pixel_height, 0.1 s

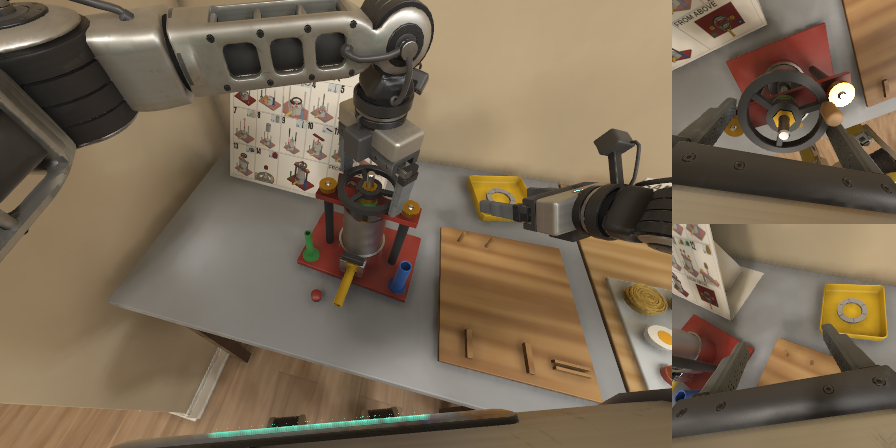R 306 351 310, -22 66 72, 95 0 30, 89. L 54 307 304, 0 100 0, 59 0 -81, 110. Base. Head -4 54. Camera 528, 0 81 59, 100 0 0

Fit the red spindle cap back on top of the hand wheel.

R511199177 L371172247 B500500500
